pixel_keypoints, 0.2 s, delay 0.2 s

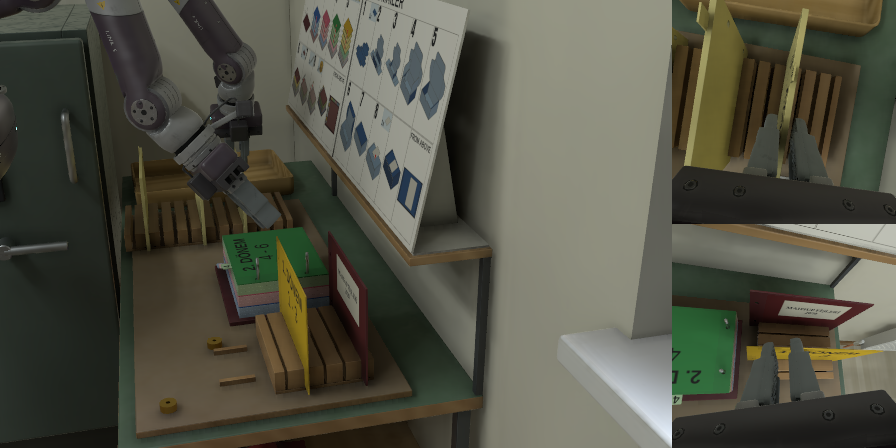R -101 -11 1160, 68 69 25, 35 1 -94, 16. L -199 -131 1612, -7 72 69, 97 -10 20, 16. Base. Camera 1391, -2 -93 -37

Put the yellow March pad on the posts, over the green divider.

R371399500 L400329500406400499396402501 B500500500
